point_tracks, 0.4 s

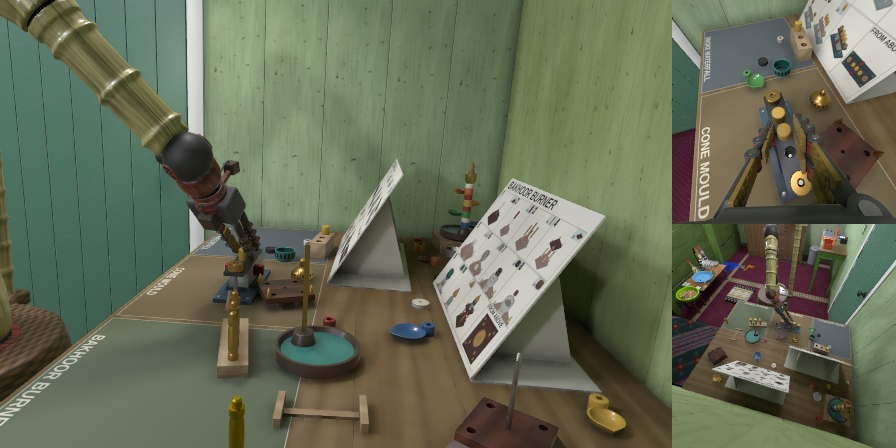R -200 48 995, 17 58 80, 95 12 -29, 31. Base. Camera 374, 6 -97 -22
0: (221.5, 212.2, 0.899)
1: (231.6, 243.7, 1.003)
2: (252.6, 247.0, 0.988)
base: (0.000, 0.000, 0.000)

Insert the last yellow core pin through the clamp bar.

0: (221.9, 204.5, 0.897)
1: (232.0, 236.9, 1.001)
2: (253.1, 240.0, 0.986)
